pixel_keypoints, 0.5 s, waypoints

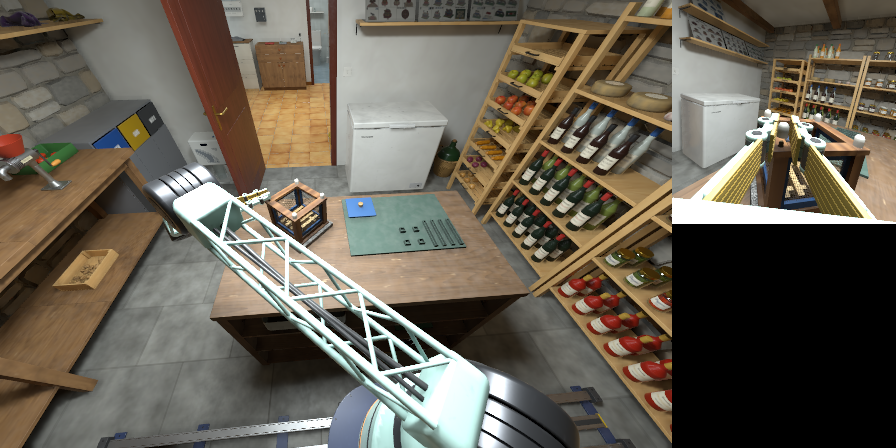R -317 -126 985, 82 -41 39, 57 60 -57, 18. Base. Head -5 47. Camera 1707, 0 -69 -73

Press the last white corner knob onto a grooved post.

R400472503427454497429458508 B500500500 E500500
